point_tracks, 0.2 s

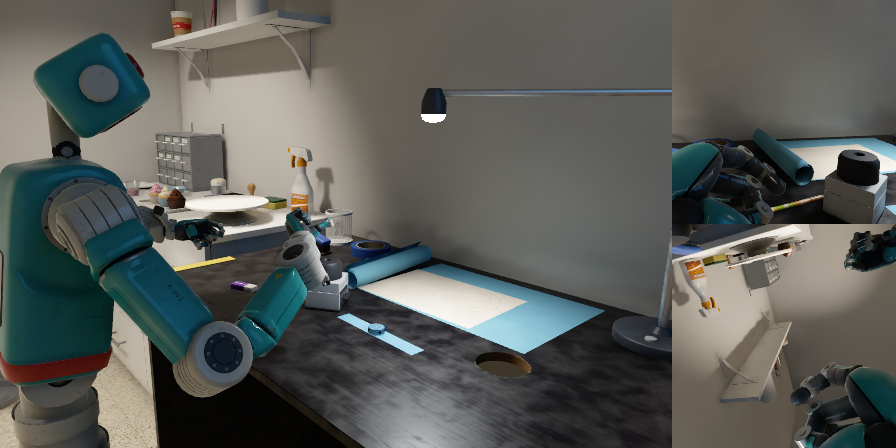R -35 -13 931, 55 -54 63, -80 -12 59, 34, tips 10 1 73, 10 60 74, 4 29 49, -6 26 43, -14 26 39. L -247 35 1051, 75 54 -38, -64 45 -63, 18, tips 10 -11 72, 10 -49 73, 4 -29 49, -7 -27 44, -14 -26 39. Camera 393, 0 -98 -22
0: (274.0, 254.3, 0.855)
1: (327.2, 217.6, 0.915)
2: (304.3, 214.2, 0.947)
3: (0.010, 0.001, 0.073)
4: (0.010, 0.060, 0.074)
5: (0.004, 0.029, 0.049)
6: (-0.006, 0.026, 0.043)
7: (-0.014, 0.026, 0.039)
10: (177.3, 209.2, 1.097)
11: (207.2, 244.4, 1.040)
12: (221.6, 235.8, 1.063)
13: (0.010, -0.011, 0.072)
14: (0.010, -0.049, 0.073)
15: (0.004, -0.029, 0.049)
16: (-0.007, -0.027, 0.044)
17: (-0.014, -0.026, 0.039)

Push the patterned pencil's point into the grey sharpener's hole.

0: (271.1, 253.8, 0.808)
1: (327.4, 215.0, 0.868)
2: (303.0, 211.5, 0.900)
10: (194.3, 203.4, 1.105)
11: (222.8, 244.0, 1.057)
12: (236.4, 236.7, 1.081)
13: (0.010, -0.012, 0.072)
14: (0.010, -0.047, 0.073)
17: (-0.013, -0.026, 0.039)
